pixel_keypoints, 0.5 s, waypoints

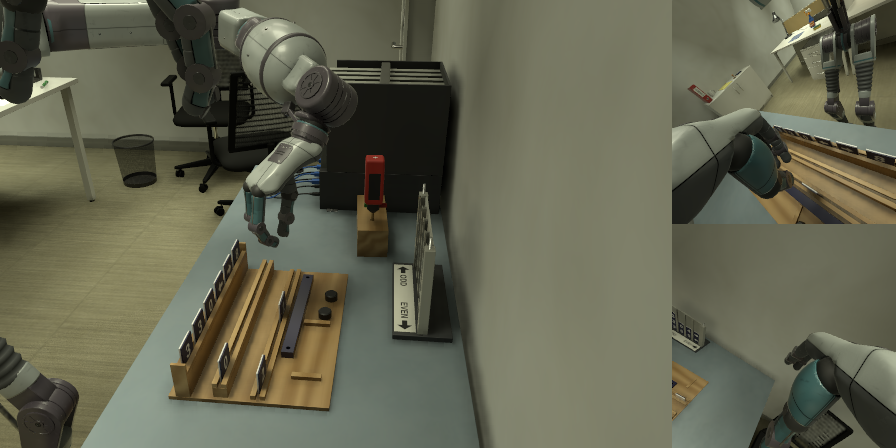R -170 -105 395, 0 88 47, 100 4 -7, 119, tips 21 -14 152, 30 130 154, 6 130 155. L -109 12 952, 1 89 46, 68 -34 65, 14, tips 21 -40 153, 30 -75 155, 5 -75 155. Base. Camera 1433, 0 -88 -47

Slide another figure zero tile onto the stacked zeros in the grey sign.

R233085500t500500500 L386449479402541473385544490t500500500i500500500m500500500 B500500500
